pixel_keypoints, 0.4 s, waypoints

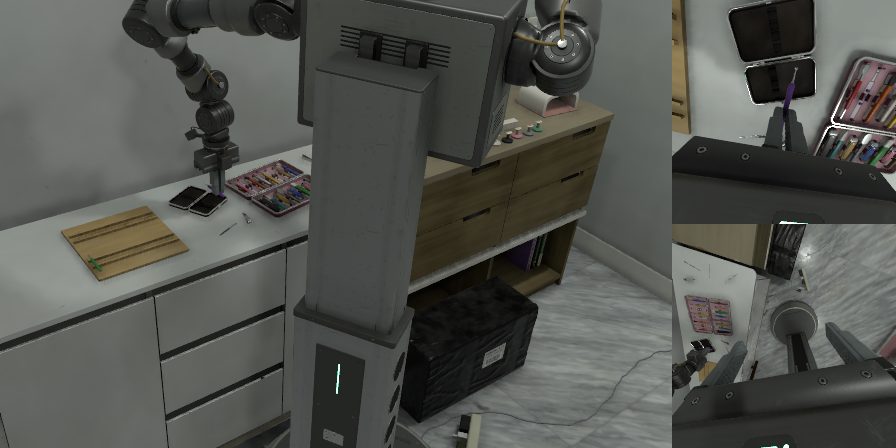R 279 -418 1706, -6 84 54, 91 27 -31, 110. L -311 -92 1948, -5 84 54, 72 -34 60, 6. Base. Camera 1828, 6 -84 -54

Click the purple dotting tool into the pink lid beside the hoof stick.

R627152500592221500646237500 L407372538411429536406433538 B500500500
